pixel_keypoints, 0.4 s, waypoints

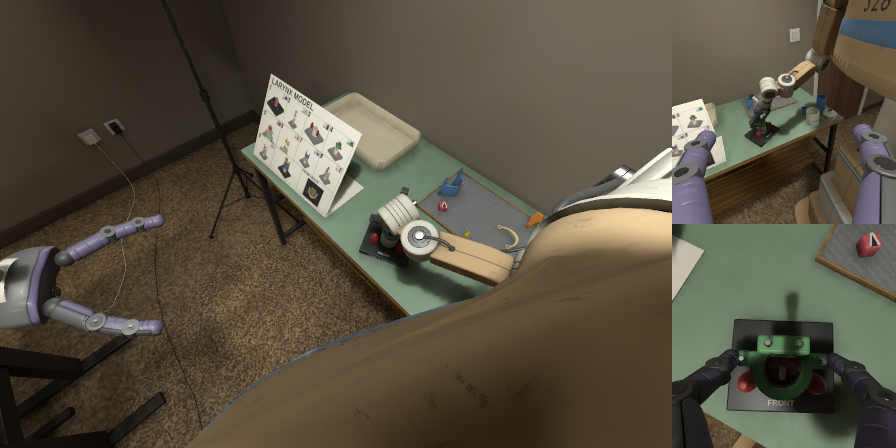R 167 8 793, 17 12 98, 93 32 -20, 81, tips 0 -50 146, 0 47 147. L -236 58 349, 92 -9 39, 29 83 -48, 126, tips 0 75 146, 0 -74 147. Base. Camera 767, 0 -54 -84

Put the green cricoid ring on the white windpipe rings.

R557498512542499508570512512t500516499i500478498 L188592500313653500317496500 B500500500
